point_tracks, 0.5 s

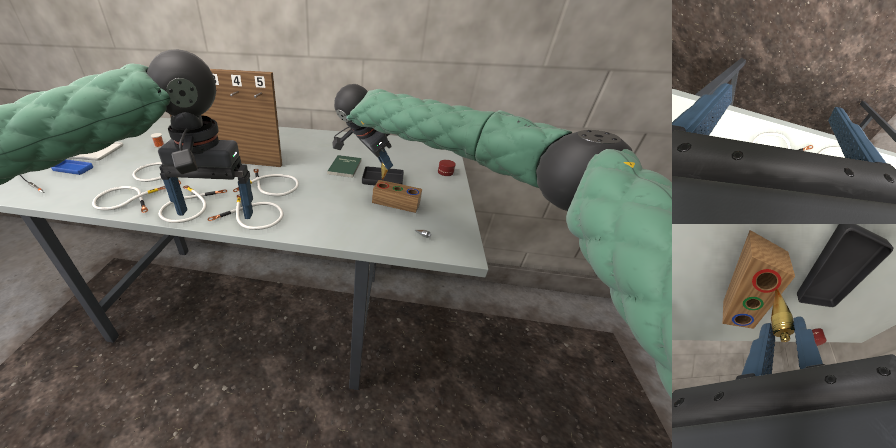R 140 -176 957, 48 54 69, -37 -59 72, 23. L -214 -27 596, 0 80 60, -100 -5 6, 110. Camera 555, 0 -80 -60
0: (366.8, 129.5, 0.874)
1: (388.1, 164.2, 0.941)
2: (380.9, 157.1, 0.972)
10: (196.8, 143.7, 0.524)
11: (177.6, 206.1, 0.600)
12: (249.5, 209.7, 0.592)

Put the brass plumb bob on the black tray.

0: (382.2, 121.2, 0.902)
1: (388.2, 159.3, 0.981)
2: (386.4, 155.4, 0.995)
10: (196.8, 143.7, 0.524)
11: (177.6, 206.2, 0.600)
12: (249.6, 209.7, 0.592)
